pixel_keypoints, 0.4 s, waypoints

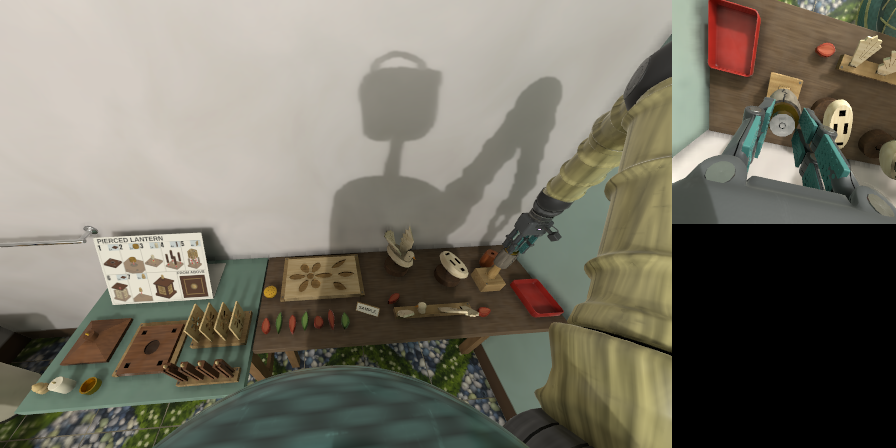R 692 85 866, 0 72 69, -100 1 -1, 35. Camera 918, 0 -73 -69

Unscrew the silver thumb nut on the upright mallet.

R695498500681531501674531499
